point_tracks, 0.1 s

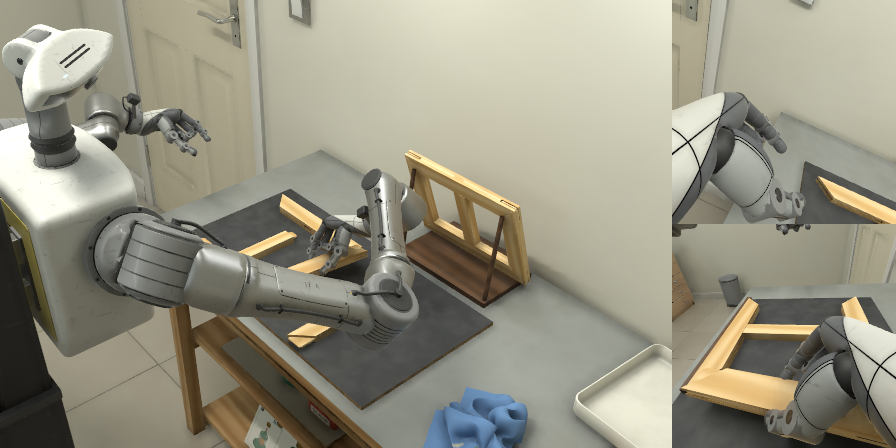R -40 82 1710, -53 83 16, -53 -47 70, 21, tips 14 24 134, 16 74 135, 7 48 68, -11 47 60. L -327 -192 1902, 78 62 11, -32 54 -78, 32, tips 13 -18 134, 16 -84 135, 7 -47 80, -11 -43 71. Base. Camera 1089, 0 -83 -56
0: (346.1, 214.4, 1.691)
1: (321.3, 266.1, 1.696)
2: (311.4, 256.4, 1.725)
3: (0.014, 0.024, 0.134)
4: (0.016, 0.074, 0.135)
5: (0.007, 0.048, 0.068)
6: (-0.011, 0.047, 0.060)
10: (157.3, 110.4, 1.889)
11: (192.9, 147.2, 1.882)
12: (202.7, 137.3, 1.922)
13: (0.013, -0.018, 0.134)
14: (0.016, -0.084, 0.135)
15: (0.007, -0.047, 0.080)
16: (-0.011, -0.043, 0.071)
base: (0.000, 0.000, 0.000)

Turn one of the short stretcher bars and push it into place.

0: (340.4, 212.3, 1.704)
1: (316.8, 263.5, 1.708)
2: (309.6, 258.0, 1.725)
3: (0.013, 0.050, 0.127)
4: (0.020, 0.049, 0.127)
10: (157.4, 110.5, 1.891)
11: (192.9, 147.3, 1.883)
12: (202.7, 137.4, 1.924)
16: (-0.011, -0.044, 0.071)
